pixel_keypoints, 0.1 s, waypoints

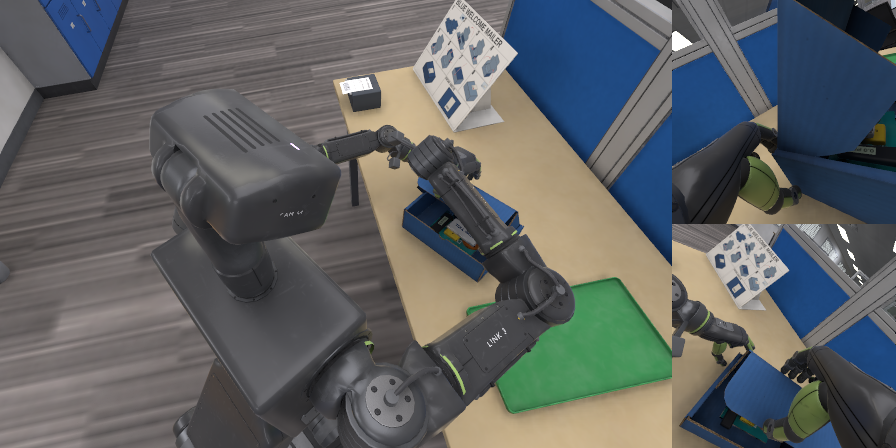R 270 -99 862, 18 51 84, 71 -66 25, 66, tips 15 6 124, 21 87 126, 4 87 125, -12 88 121, -28 90 109. L 312 -116 1084, 42 71 56, -90 25 36, 44, tips 15 -17 125, 24 -76 125, 7 -76 126, -10 -40 66, -21 -39 59. Base. Camera 1664, -7 -58 -81

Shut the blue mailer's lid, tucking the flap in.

R601417526593471537614436519t500500500i500500500m500500500r500500500l500500500 L592391500590445501614435499t500500500r500499499l500500500 B501500500
